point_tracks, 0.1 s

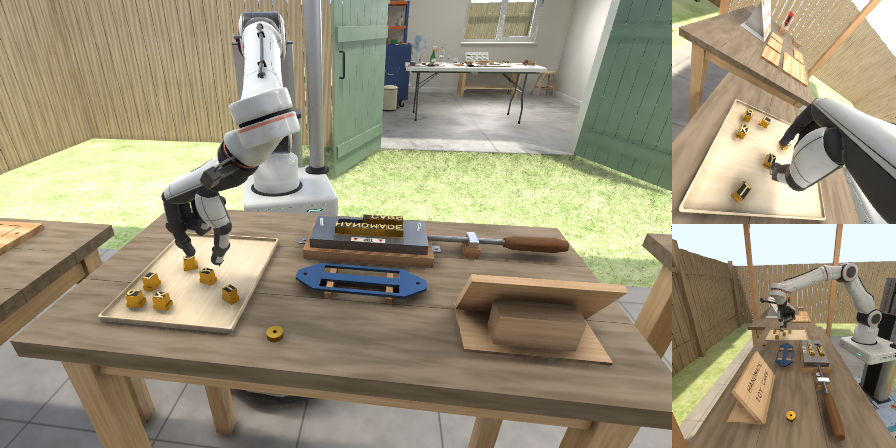R -245 50 691, -5 87 49, -92 -23 31, 22, tips 21 36 176, 22 97 178, 9 62 105, -14 57 94, -31 55 85. Base. Camera 1294, -1 -88 -47
0: (192.6, 190.9, 0.632)
1: (211.1, 253.2, 0.685)
2: (192.7, 247.6, 0.698)
3: (0.021, 0.036, 0.176)
4: (0.022, 0.097, 0.178)
5: (0.009, 0.062, 0.105)
6: (-0.014, 0.057, 0.094)
7: (-0.031, 0.055, 0.085)
base: (0.000, 0.000, 0.000)

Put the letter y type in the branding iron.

0: (193.4, 194.1, 0.635)
1: (211.3, 256.0, 0.687)
2: (192.9, 250.3, 0.700)
4: (0.021, 0.098, 0.178)
7: (-0.030, 0.056, 0.085)
